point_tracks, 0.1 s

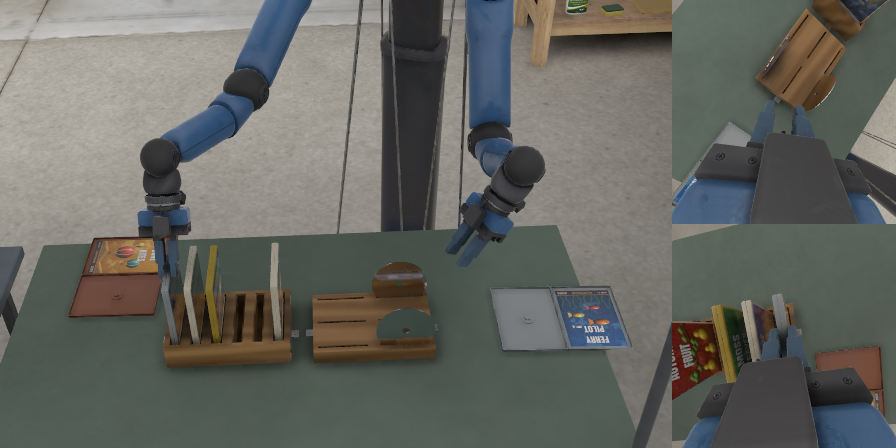R -332 91 1657, 3 98 18, -100 4 -3, 13. L 245 61 1669, -49 77 41, -47 -63 62, 28. Base. Camera 1303, -2 -78 -63
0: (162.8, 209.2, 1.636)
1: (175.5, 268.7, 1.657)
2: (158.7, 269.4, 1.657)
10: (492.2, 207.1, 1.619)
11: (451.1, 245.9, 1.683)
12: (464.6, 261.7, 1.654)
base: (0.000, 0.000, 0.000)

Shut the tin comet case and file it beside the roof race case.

0: (163.0, 209.6, 1.636)
1: (172.5, 269.3, 1.658)
2: (161.8, 269.7, 1.657)
10: (492.2, 207.1, 1.619)
11: (451.2, 245.9, 1.684)
12: (464.6, 261.7, 1.654)
